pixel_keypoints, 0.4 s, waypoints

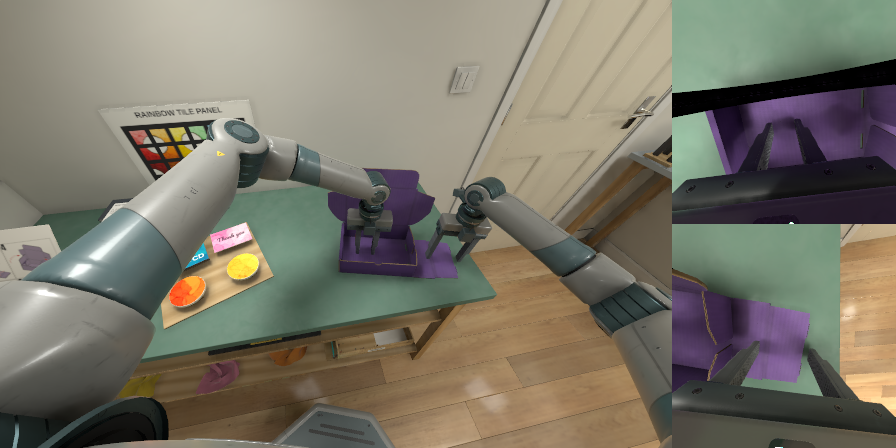R 352 103 780, -6 69 72, 99 10 -1, 90. L 99 87 809, 0 70 72, 100 5 -6, 40. Base. Head 9 46. Camera 657, 0 -70 -72

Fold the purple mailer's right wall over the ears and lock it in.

R622508503589542502623547502 L531503509537539507519538507 B500500500 E499500
